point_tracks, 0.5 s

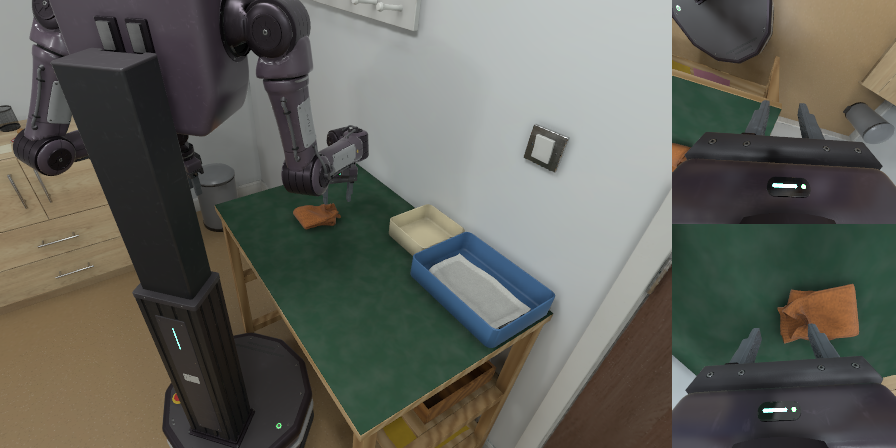R 3 -83 1310, -5 80 60, -96 13 -25, 67. L -464 -117 1310, 2 74 67, -73 -44 52, 41. Base. Camera 803, 1 -79 -61
0: (338.0, 165.2, 1.238)
1: (348.8, 196.1, 1.321)
2: (323.1, 199.2, 1.299)
10: (183.1, 155.8, 1.230)
11: (188.0, 183.6, 1.326)
12: (198.3, 191.0, 1.295)
base: (0.000, 0.000, 0.000)

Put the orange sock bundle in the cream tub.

0: (334.0, 164.3, 1.233)
1: (346.5, 194.8, 1.316)
2: (320.6, 198.8, 1.296)
10: (183.2, 155.8, 1.230)
11: (188.1, 183.5, 1.326)
12: (198.3, 191.0, 1.295)
